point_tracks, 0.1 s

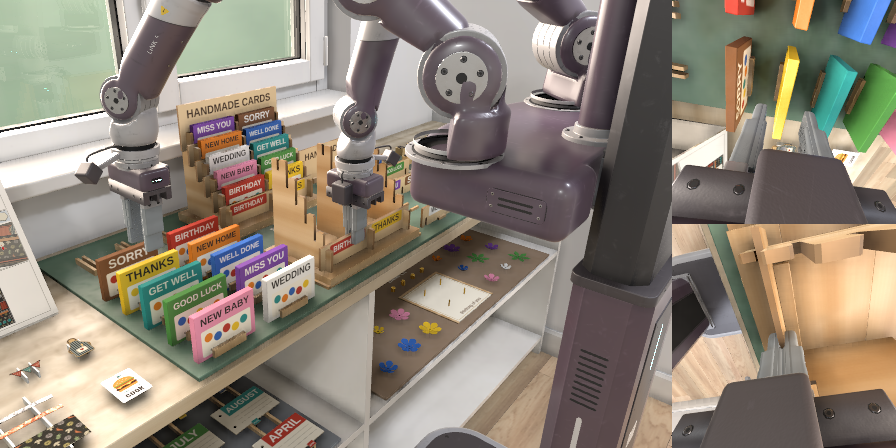R 35 20 1073, 1 90 44, -76 -27 59, 4. L -303 22 919, -3 92 39, 77 27 -58, 36. Base. Camera 1289, 1 -91 -42
0: (353.9, 173.3, 1.021)
1: (358.9, 235.8, 1.066)
2: (348.9, 232.2, 1.080)
10: (136.5, 164.2, 0.872)
11: (154.5, 241.9, 0.903)
12: (134.4, 231.8, 0.935)
base: (0.000, 0.000, 0.000)

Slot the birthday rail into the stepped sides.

0: (354.2, 173.7, 1.021)
1: (358.3, 236.0, 1.067)
2: (349.8, 232.8, 1.079)
